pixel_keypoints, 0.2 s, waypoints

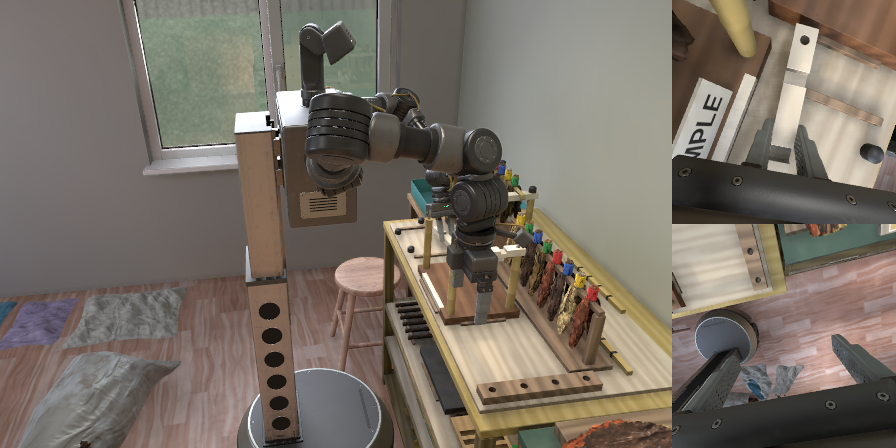R 250 141 1013, 3 89 46, 14 45 -88, 110. L 376 44 1821, 13 99 10, -96 16 -23, 25. Camera 931, -3 -89 -46

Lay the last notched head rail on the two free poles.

R636527500 L606445486607497488613496485
